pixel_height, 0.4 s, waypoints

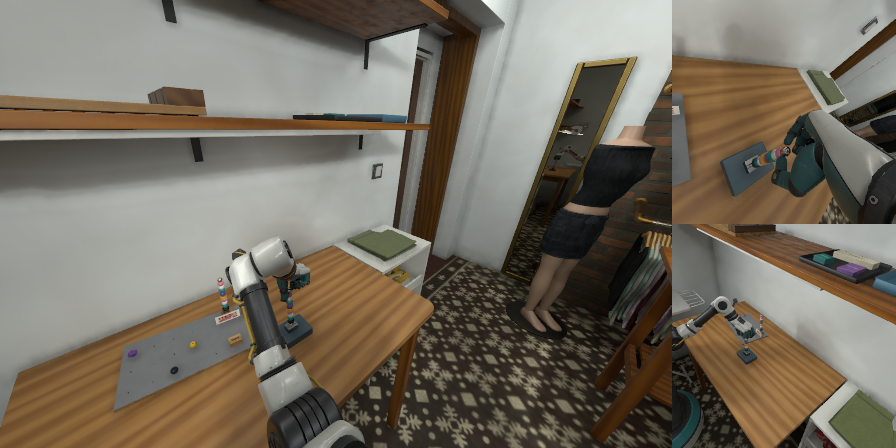R -120 466 546, 0 100 0, 22 0 98, 9, tips 18 30 107, 18 64 108, 6 43 74, -10 40 66, -21 39 59. Base. Camera 628, 1 40 92, 100 -3 0

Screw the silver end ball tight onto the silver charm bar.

R289293163499450500499t500500500i500500500m500500500r500500500l500500500 B500500500
